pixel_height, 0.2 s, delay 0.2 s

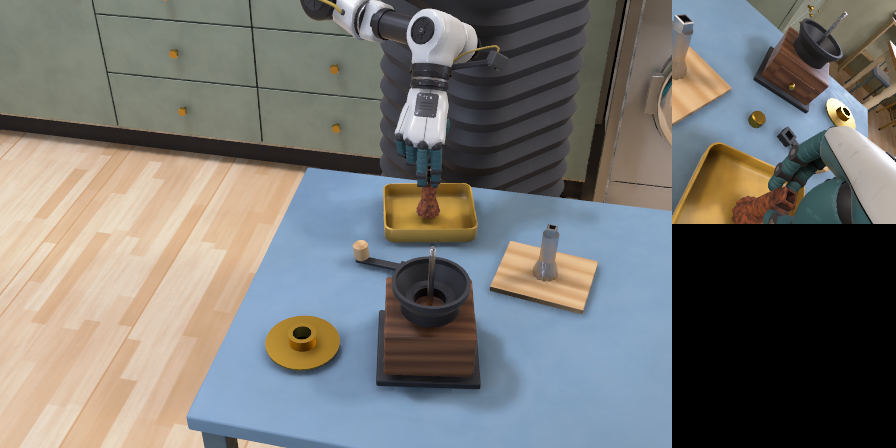R 132 810 1173, 0 100 0, -22 0 -98, 15, tips 15 31 124, 24 60 125, 5 61 125, -10 43 56, -22 41 51. Base. Camera 902, -2 61 79, 100 3 0

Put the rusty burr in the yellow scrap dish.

R429180079499500499486t501521493i498490497m500490495r500500500l501499501 B500500500
